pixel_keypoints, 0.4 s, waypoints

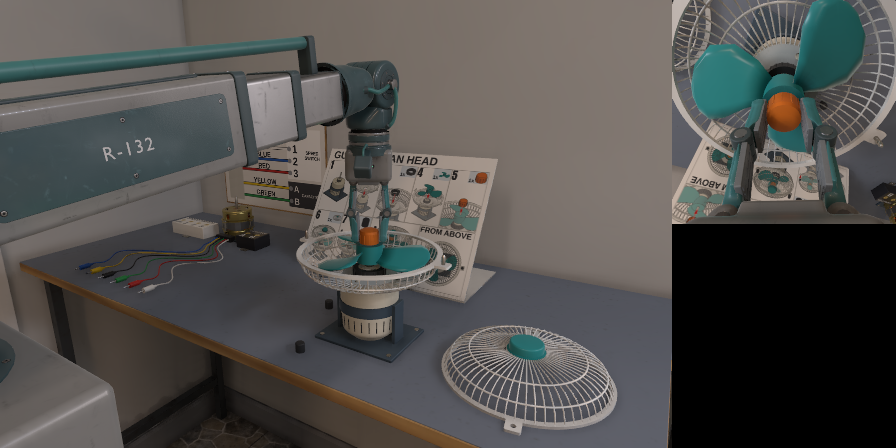R 54 11 780, 2 96 27, -99 -1 11, 31. Base. Camera 412, -2 -96 -27

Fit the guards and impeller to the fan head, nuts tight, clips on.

R532399500550512487515507513 B500500500
